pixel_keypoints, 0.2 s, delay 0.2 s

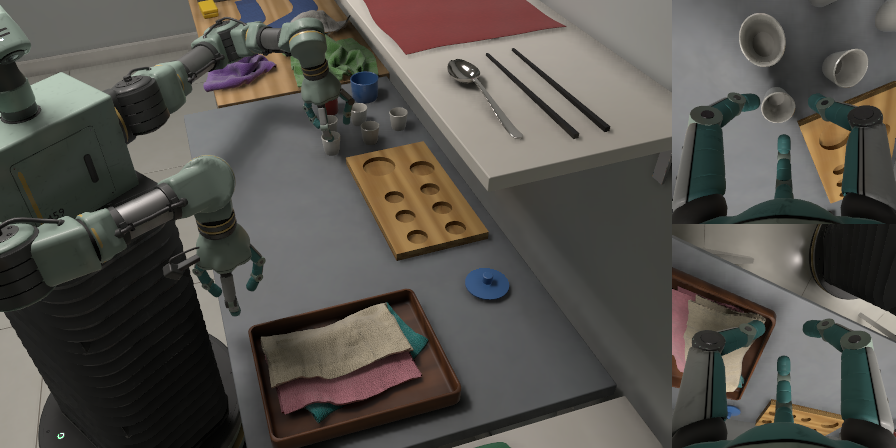R -174 119 1088, 6 76 65, -17 -63 76, 50, tips 0 -33 147, 29 16 146, -29 17 146. L -11 -237 1549, 22 69 69, 88 -44 16, 62, tips 0 39 147, 34 -19 147, -34 -19 147. Base. Camera 899, -6 -76 -65

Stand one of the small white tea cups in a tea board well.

R385525500399627498397579502t500500500i500500500m500500500 L482306511t500500500i500500500m500500500 B500500500
